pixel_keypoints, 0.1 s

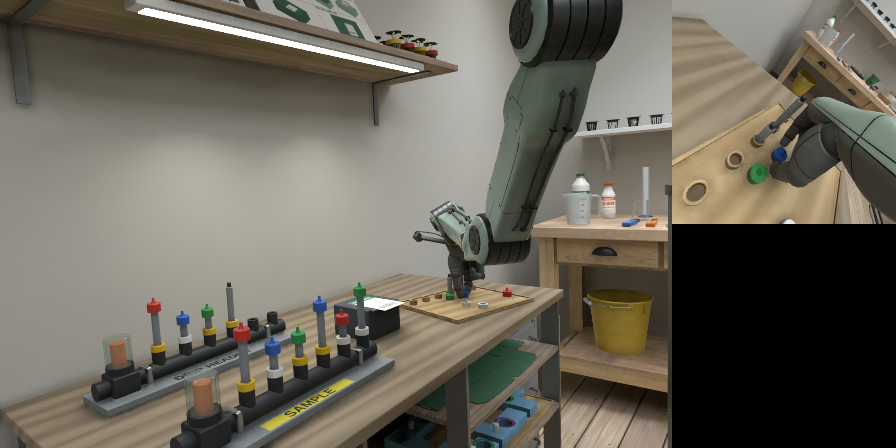R 373 191 1410, 8 99 13, 63 -15 76, 18, tips 20 30 149, 20 82 150, 8 52 89, -13 48 79. Base. Camera 378, -6 -99 -10

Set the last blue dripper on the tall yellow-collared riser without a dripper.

R624536500624598502628595497t500502500i500497500m500500500r500500500 B500500500
